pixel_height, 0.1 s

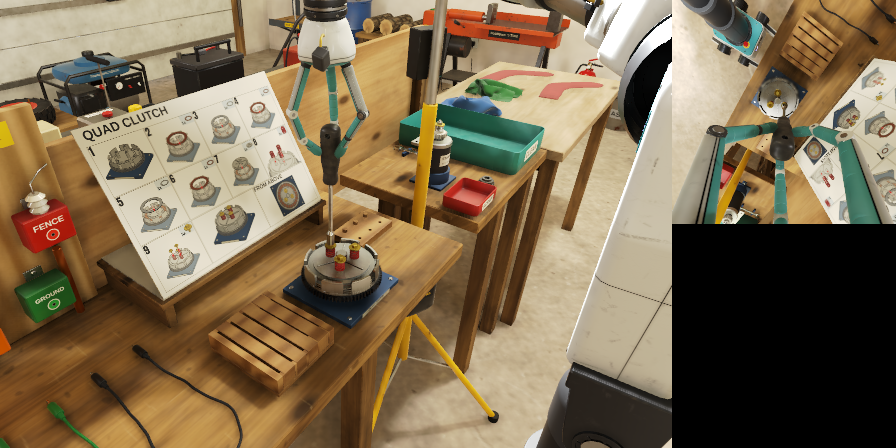R -11 321 718, 2 100 6, -83 -2 56, 26, tips 0 -17 198, 9 14 198, -23 6 199. Base. Camera 591, 0 54 84, 100 0 0

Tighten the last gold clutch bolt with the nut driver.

R328151266500500500503t500528489i467476481m546481478 B500500500
